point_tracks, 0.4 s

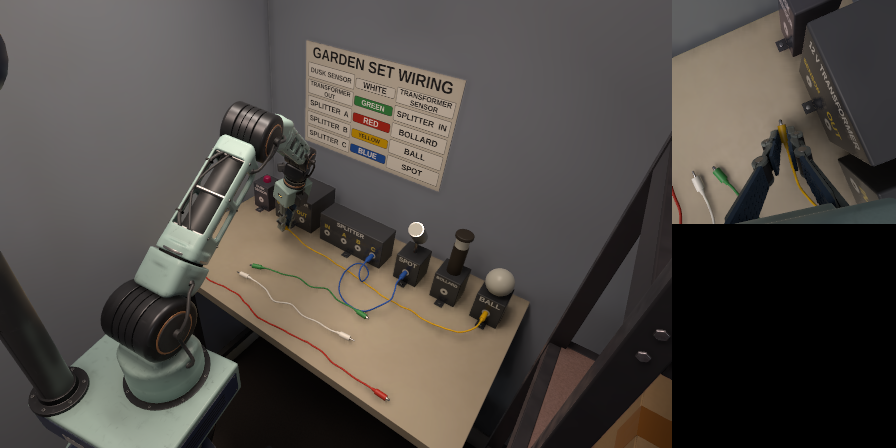R -162 -2 1296, -24 65 73, 69 -41 59, 12. Base. Camera 857, 6 -79 -60
0: (289.9, 196.0, 1.209)
1: (279.9, 224.5, 1.287)
2: (287.8, 220.2, 1.306)
base: (0.000, 0.000, 0.000)

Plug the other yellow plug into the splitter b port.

0: (299.1, 199.0, 1.174)
1: (292.0, 225.8, 1.261)
2: (297.9, 224.1, 1.270)
